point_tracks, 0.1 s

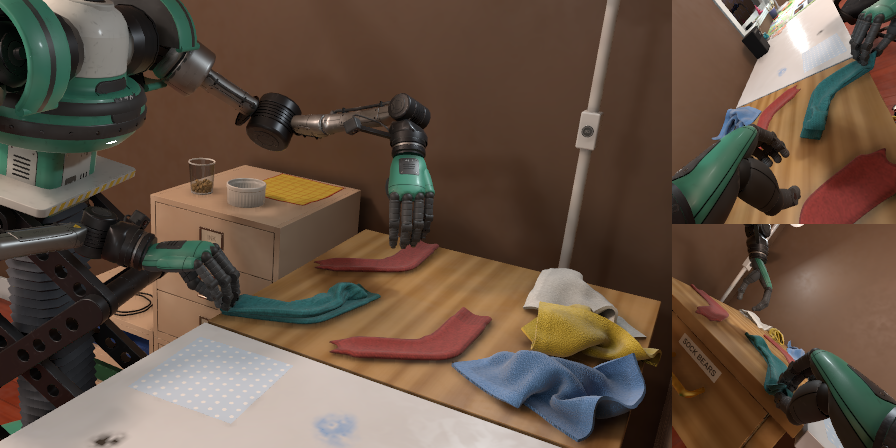R -172 117 1089, 54 81 22, 84 -48 -26, 0, tips 16 43 122, 22 57 125, 4 55 125, -13 53 122, -28 54 109. L 104 18 1212, -6 94 33, 1 -33 94, 42, tips 15 -18 124, 21 -75 125, 4 -75 126, -13 -76 122, -27 -78 109. Base. Camera 670, 7 -94 -33
0: (180.1, 235.6, 1.062)
1: (220.0, 300.8, 1.092)
2: (230.2, 295.0, 1.086)
3: (0.016, 0.043, 0.122)
4: (0.022, 0.057, 0.125)
5: (0.004, 0.055, 0.125)
6: (-0.013, 0.053, 0.122)
7: (-0.028, 0.054, 0.109)
10: (401.0, 166.6, 1.173)
11: (393.7, 227.5, 1.241)
12: (396.3, 239.8, 1.183)
13: (0.015, -0.018, 0.124)
14: (0.021, -0.075, 0.125)
15: (0.004, -0.075, 0.126)
16: (-0.013, -0.076, 0.122)
17: (-0.027, -0.078, 0.109)
base: (0.000, 0.000, 0.000)

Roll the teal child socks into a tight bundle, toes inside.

0: (190.2, 228.4, 1.057)
1: (220.9, 297.8, 1.089)
2: (232.0, 293.4, 1.084)
3: (0.016, 0.053, 0.118)
4: (0.021, 0.050, 0.122)
5: (0.005, 0.052, 0.123)
10: (401.1, 166.4, 1.173)
11: (393.7, 227.4, 1.241)
12: (396.3, 239.7, 1.183)
14: (0.021, -0.076, 0.125)
